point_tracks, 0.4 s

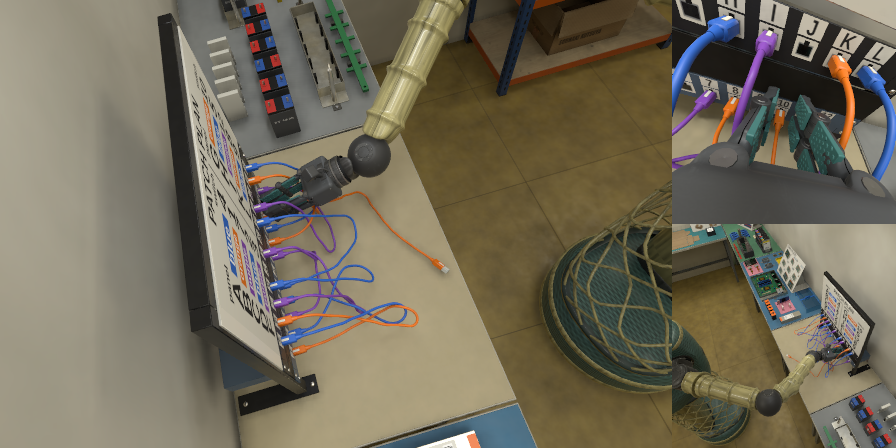R -132 -39 948, -86 42 29, -25 -84 47, 25. Base. Camera 1757, -12 -46 -88
0: (321.1, 179.6, 0.913)
1: (275.8, 213.3, 0.937)
2: (271.9, 196.2, 0.958)
base: (0.000, 0.000, 0.000)

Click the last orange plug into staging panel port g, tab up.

0: (351.2, 162.5, 0.884)
1: (303.6, 197.8, 0.909)
2: (298.9, 180.6, 0.930)
